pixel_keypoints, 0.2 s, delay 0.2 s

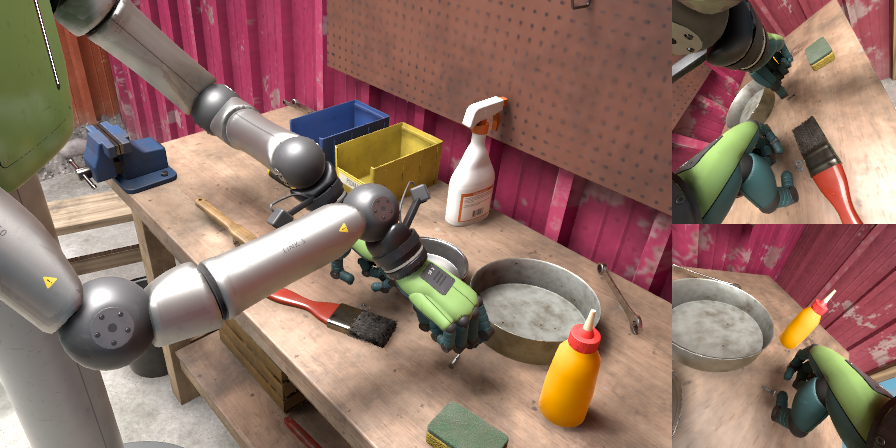R 159 161 818, 10 82 57, 83 24 -50, 8, tips 17 31 106, 18 64 107, 6 44 74, -10 40 66, -21 39 59. L 42 98 922, 2 79 62, -92 -23 32, 15, tips 17 -26 106, 17 -68 108, 6 -44 74, -10 -40 66, -21 -39 60. Camera 636, 0 -83 -56

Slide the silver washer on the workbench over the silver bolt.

R615603523604691522625703519t500500500i500500500m500500501r500500500l500500500 L528532518518614516536623517t500500500i500500500m500500500r500500500l500500500
